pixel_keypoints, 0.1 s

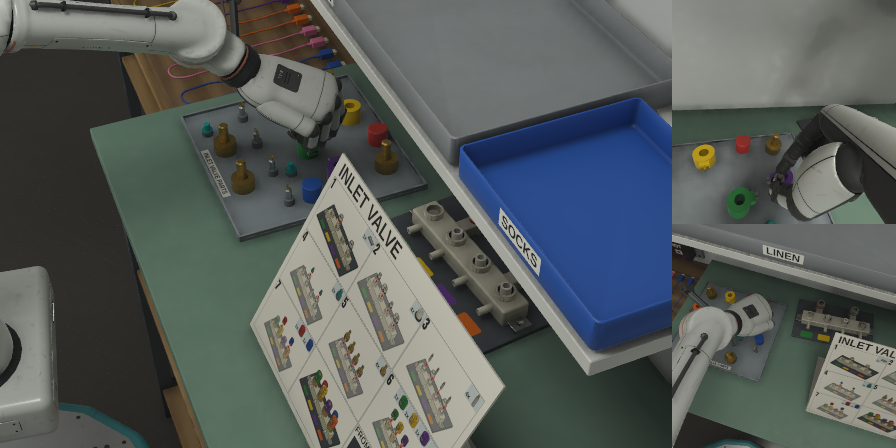R -32 -149 1695, 12 46 88, 97 13 -20, 1, tips 22 51 175, 22 83 177, 10 64 90, -14 60 80, -31 59 72. Base. Camera 1130, -3 -74 -68

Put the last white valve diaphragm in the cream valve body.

R500318484504382484515384485t501507498i501493497m500500500r500500500l501500500 B500500500
